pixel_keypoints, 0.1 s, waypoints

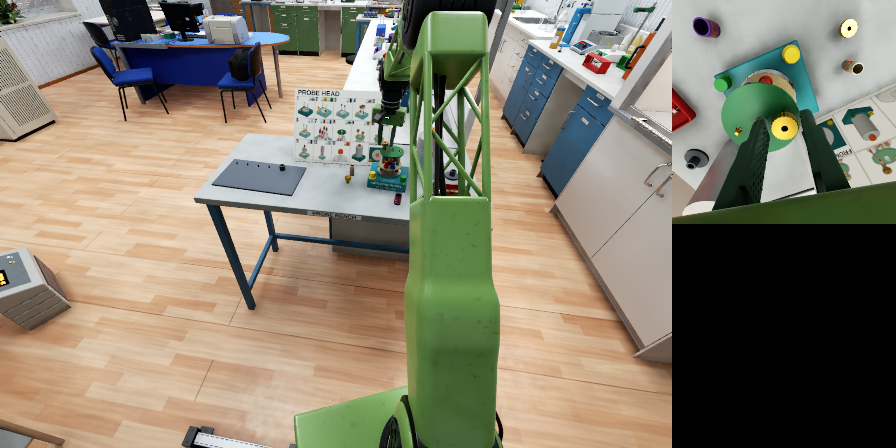R 184 -296 1066, 0 73 69, -93 -25 26, 33. Base. Camera 679, 0 -73 -69

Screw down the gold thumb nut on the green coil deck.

R552333499553382501543379498 B500500500
